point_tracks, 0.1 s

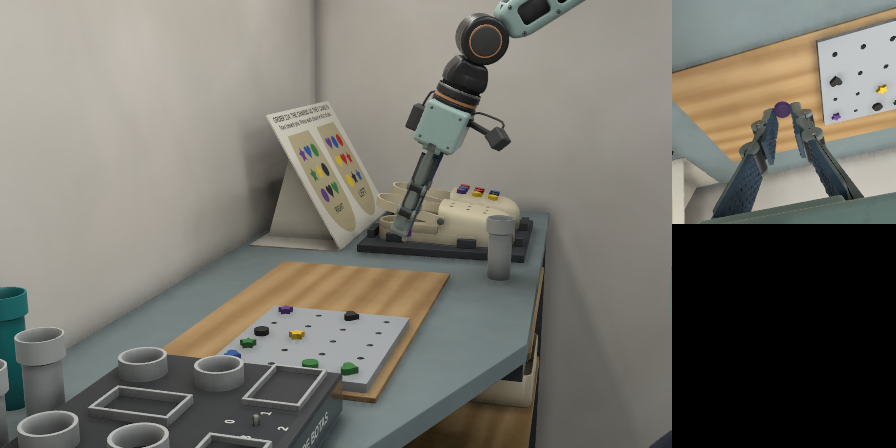R 102 -7 1218, -35 89 30, -28 21 -94, 19. Base. Camera 401, 0 -98 -21
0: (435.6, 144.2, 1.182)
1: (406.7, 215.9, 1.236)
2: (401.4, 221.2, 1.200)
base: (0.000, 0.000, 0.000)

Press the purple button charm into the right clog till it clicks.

0: (450.5, 137.4, 1.229)
1: (420.3, 206.8, 1.279)
2: (416.8, 210.5, 1.251)
